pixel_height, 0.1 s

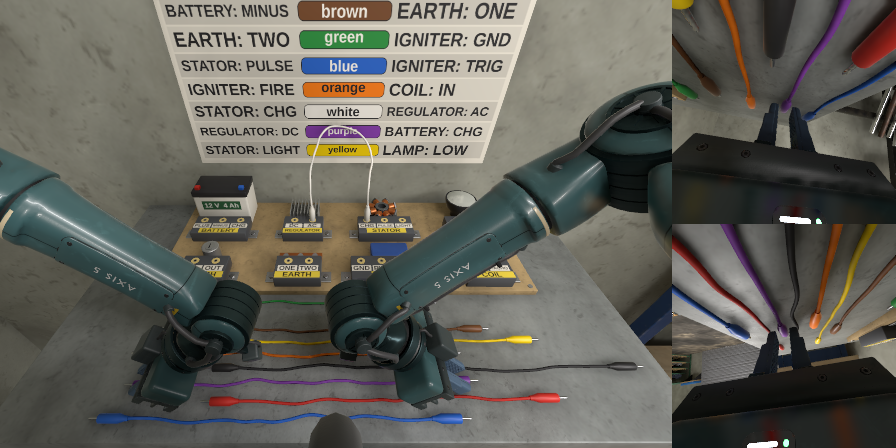R 168 447 202, 71 71 1, -1 0 100, 17. L -264 447 198, -70 71 -1, 2 0 -100, 17. Base. Head 0 40. Camera 467, 0 64 76, 100 0 0

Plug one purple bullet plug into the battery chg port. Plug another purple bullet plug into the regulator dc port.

R455376017500500500500 L144380016500500500500 B500500500
